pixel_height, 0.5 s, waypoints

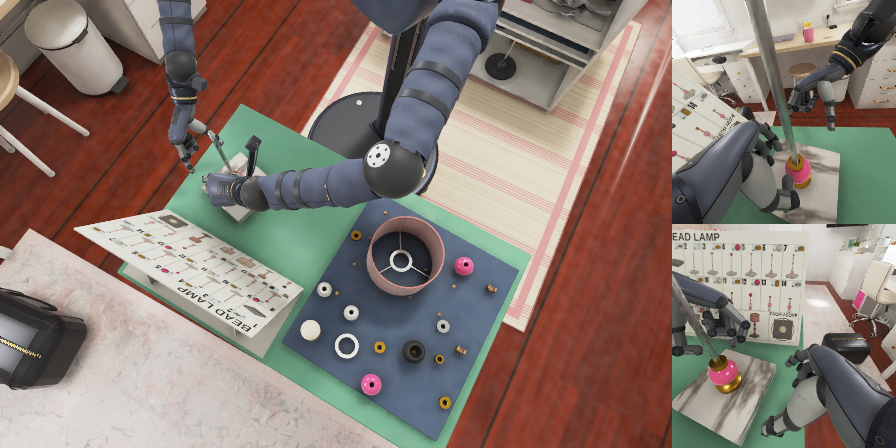R -335 1012 502, 44 82 -37, -64 0 -77, 59, tips 15 -4 125, 15 97 125, 6 43 75, -10 41 66, -22 39 59. L -252 981 418, 2 91 42, 100 0 -5, 23, tips 16 -20 107, 17 -73 108, 7 -44 68, -10 -42 59, -22 -40 54. Base. Camera 1081, 0 95 30, 100 0 0

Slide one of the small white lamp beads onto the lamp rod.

R204154069500500500499t500500500i500499500m500500500r500500500l500500500 L226190129500500500501t500500500i500499500m499500506r500501505l501501505
